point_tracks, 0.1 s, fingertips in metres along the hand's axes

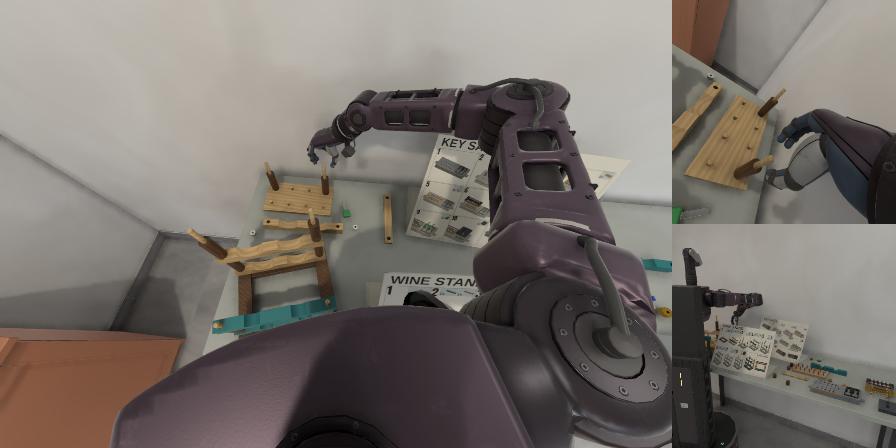R -34 -176 635, 0 46 89, -93 -32 17, 37, tips 12 14 104, 20 64 105, 5 64 105, -8 34 55, -18 33 50. Base. Camera 647, 0 -45 -89
0: (320.6, 125.3, 0.528)
1: (332.5, 163.9, 0.630)
2: (313.8, 158.3, 0.640)
3 thumb: (0.012, 0.014, 0.104)
4 index: (0.020, 0.064, 0.105)
5 middle: (0.005, 0.064, 0.105)
6 ring: (-0.008, 0.034, 0.055)
7 little: (-0.018, 0.033, 0.050)
base: (0.000, 0.000, 0.000)

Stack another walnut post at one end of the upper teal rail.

0: (320.7, 126.5, 0.531)
1: (332.5, 164.6, 0.633)
2: (313.9, 159.1, 0.643)
3 thumb: (0.012, 0.015, 0.104)
